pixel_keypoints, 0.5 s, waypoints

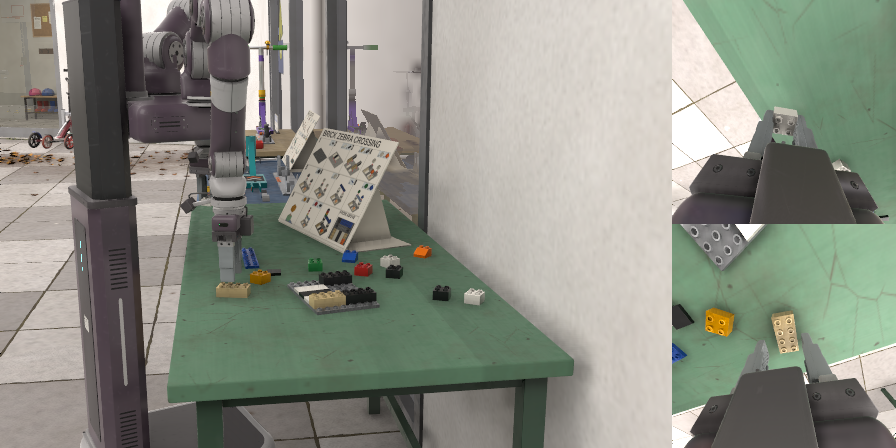R -211 95 1566, 0 97 23, -10 23 -97, 49. L -368 -74 2246, 0 97 22, 89 10 -44, 31. Base. Camera 480, 0 -98 -22

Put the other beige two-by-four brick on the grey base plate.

R395503502401582501393597501 L371399500376460503370460497 B500500500
